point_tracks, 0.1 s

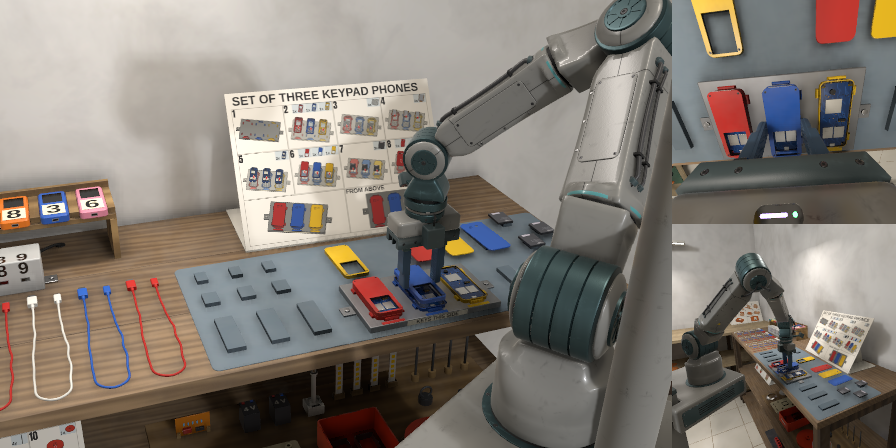R 141 90 1338, -1 89 45, 93 -15 33, 47. Base. Camera 716, 2 -90 -44
0: (423.5, 212.3, 1.284)
1: (400.8, 279.7, 1.327)
2: (436.7, 272.7, 1.349)
base: (0.000, 0.000, 0.000)

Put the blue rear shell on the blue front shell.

0: (423.2, 215.8, 1.287)
1: (401.2, 282.8, 1.330)
2: (435.8, 276.0, 1.352)
